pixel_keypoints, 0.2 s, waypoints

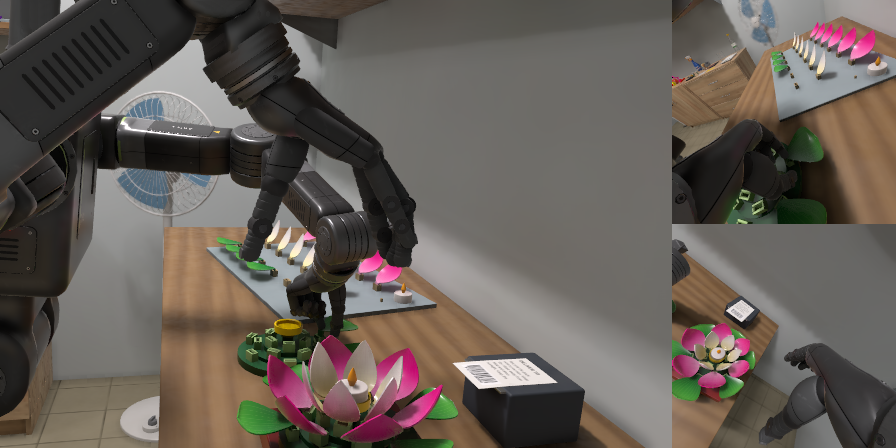R -11 19 508, -7 98 21, 97 1 26, 96, tips 15 -12 123, 21 106 124, 4 106 125, -13 107 122, -28 104 102. L -14 170 1022, 10 93 37, 59 24 -77, 10, tips 16 -29 124, 15 -65 125, 7 -43 73, -10 -41 65, -22 -40 59. Base. Camera 425, 6 -98 -21

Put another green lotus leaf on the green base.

R495311502416532501552532501 L482558501496662499483650503t500500500i500499500m500500500r500500500l501501501 B500500500
